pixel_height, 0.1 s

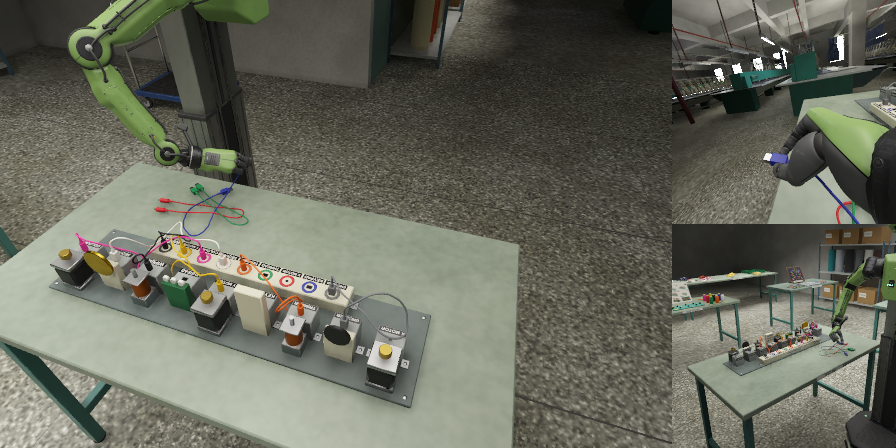R -280 674 1050, 44 65 61, 89 -21 -41, 4, tips 16 33 123, 16 60 124, 7 45 63, -10 43 56. Base. Camera 796, -1 66 75, 100 1 0

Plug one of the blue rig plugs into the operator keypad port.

R244163122500500500496t500506498i501493498m500500500r500500500 B500500499
